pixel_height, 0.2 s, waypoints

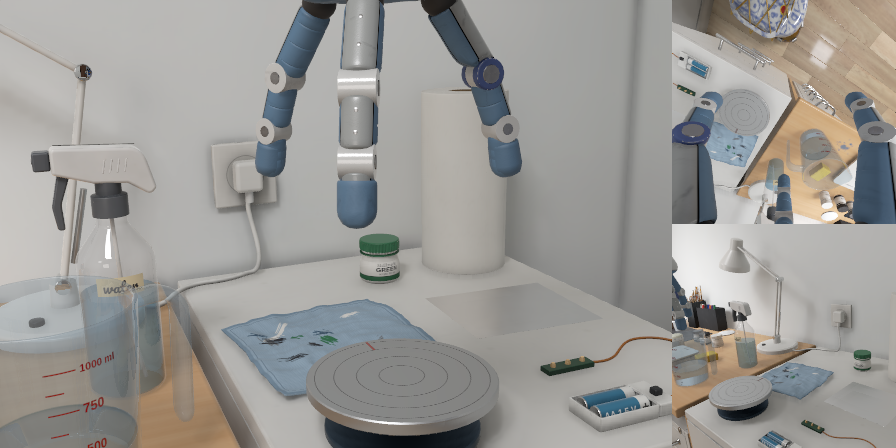R 21 73 416, 0 100 0, -94 0 -35, 142, tips 0 -82 147, 71 41 147, -71 41 147. Camera 308, -1 25 97, 100 3 0

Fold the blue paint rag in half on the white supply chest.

hold
